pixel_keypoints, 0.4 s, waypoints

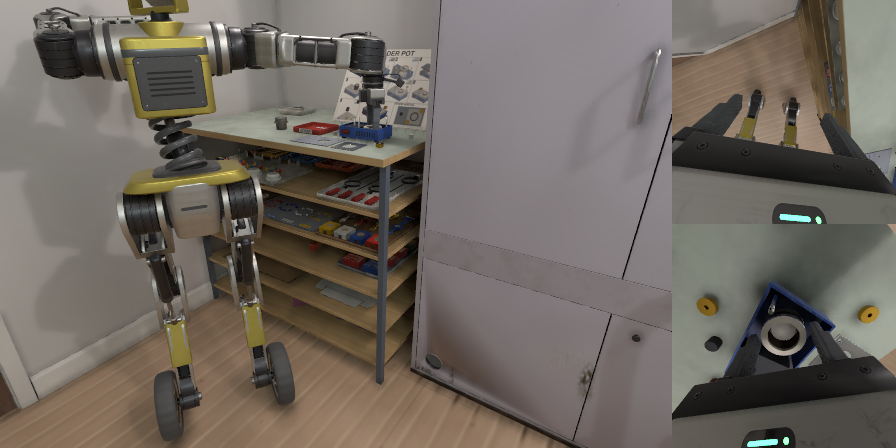R 122 -325 1351, 2 91 41, 16 40 -90, 70. L -538 -432 1367, 3 91 41, 93 -17 31, 110. Base. Camera 1156, -3 -91 -41

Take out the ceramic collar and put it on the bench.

R536293499534347492538353506 L332248500 B500500500
